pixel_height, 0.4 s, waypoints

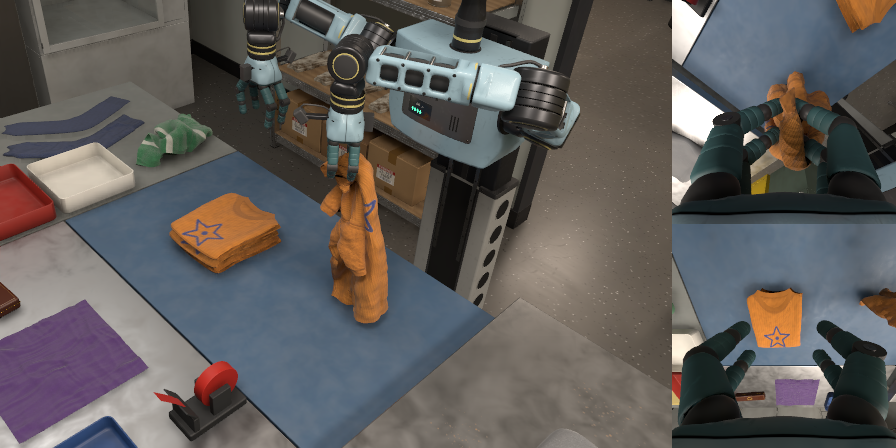R -120 665 1276, 0 100 0, 71 0 -71, 69, tips 19 -43 131, 19 42 131, -19 42 131, -19 -42 131. L 51 637 1006, -1 100 0, -1 0 100, 0, tips 19 10 128, 19 -6 127, -19 -9 129, -19 9 129. Base. Camera 994, 4 60 80, 100 -7 0

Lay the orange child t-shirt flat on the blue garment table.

R260068432500500500501t500501500i500500500m500500500r500500500 L344121461500500500500t500477486i500531477m500535474r500465475 B500500500
